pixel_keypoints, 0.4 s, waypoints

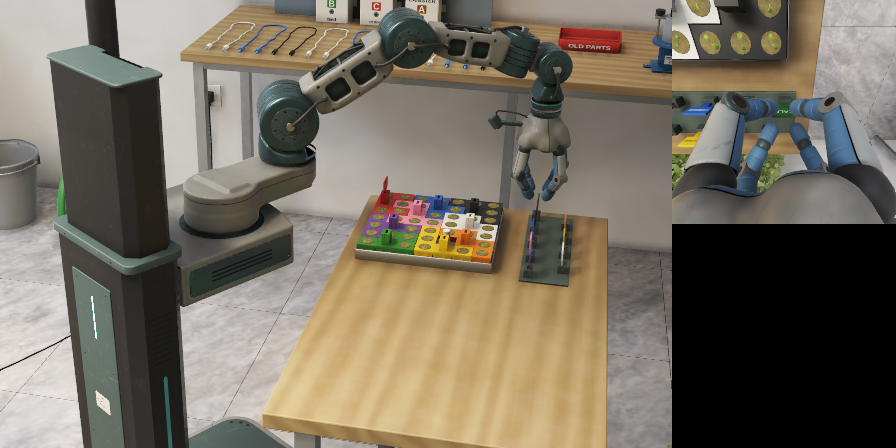R 408 -72 2164, -1 90 43, 85 -23 48, 28, tips 0 -23 158, 23 0 157, 0 23 158, -24 0 158. Base. Camera 1740, 1 -90 -43

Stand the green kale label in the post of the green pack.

R704378505693463507705458503t500508500i493500500m500490500r510500500 B500500500
